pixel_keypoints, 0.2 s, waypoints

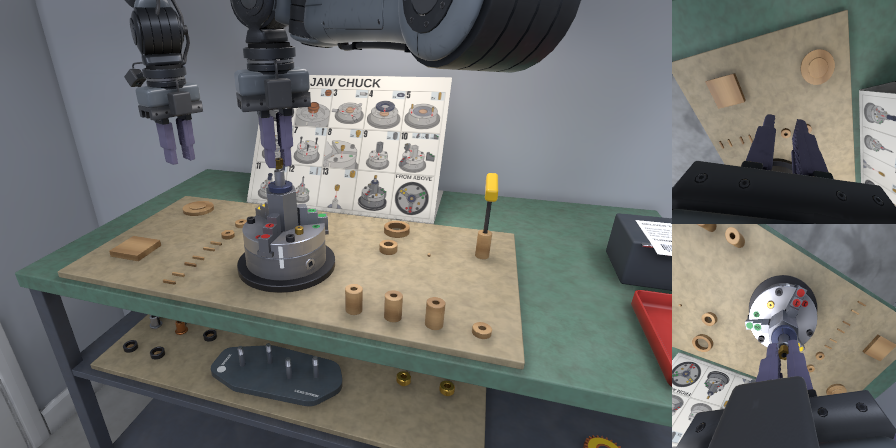R -86 -99 643, 2 91 42, -94 16 -29, 12. L -287 -127 799, 2 90 43, 68 -33 65, 24. Base. Camera 382, -2 -90 -43

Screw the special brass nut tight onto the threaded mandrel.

R435277499448403491436403511 L332294500 B500500500
